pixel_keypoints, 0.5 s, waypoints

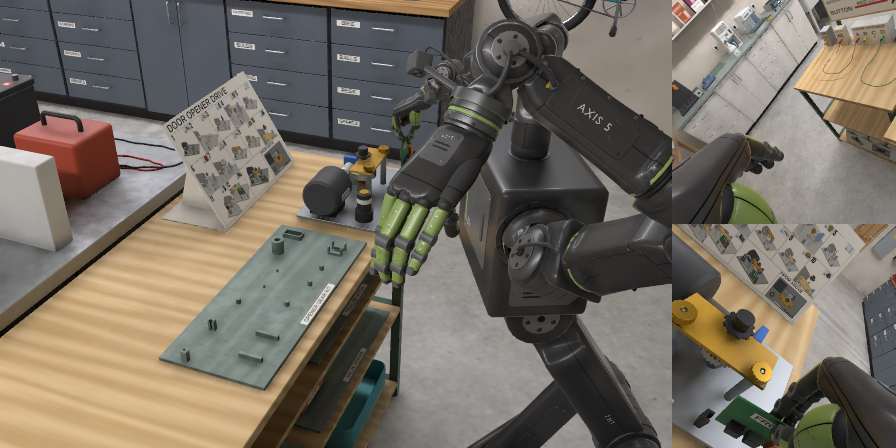R 190 -228 1955, 4 83 55, -92 -18 34, 0, tips 14 41 124, 22 53 126, 5 54 125, -10 43 56, -22 42 51. L 90 25 800, 1 86 50, 74 -35 58, 96, tips 15 12 123, 21 -106 124, 4 -106 125, -13 -107 122, -28 -104 102. Base. Camera 939, -1 -86 -51

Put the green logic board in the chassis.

R571316502573380501565377501t503522491i498487494m500490495r500499500l501499501 L586384500 B500500500
